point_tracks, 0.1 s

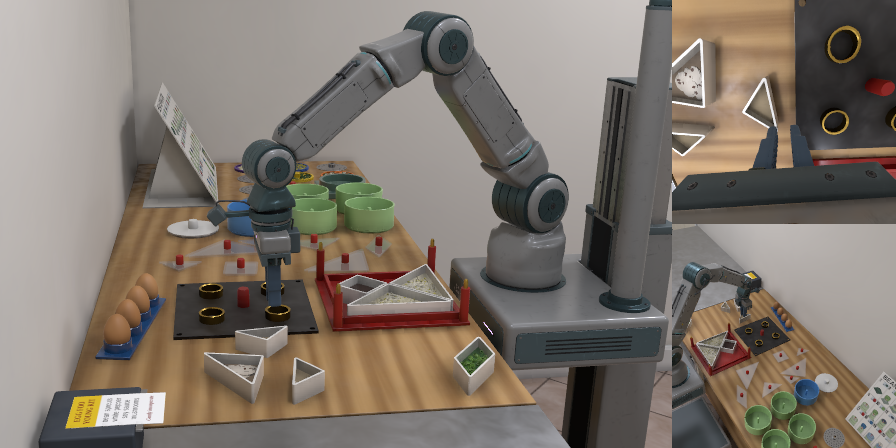R -103 119 1391, 1 95 30, -20 -30 93, 16. Base. Camera 609, 2 -95 -30
0: (270.1, 225.9, 1.354)
1: (274.0, 299.0, 1.374)
2: (271.3, 290.9, 1.407)
base: (0.000, 0.000, 0.000)

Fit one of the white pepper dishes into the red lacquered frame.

0: (261.2, 238.8, 1.341)
1: (264.2, 312.5, 1.361)
2: (260.0, 304.1, 1.394)
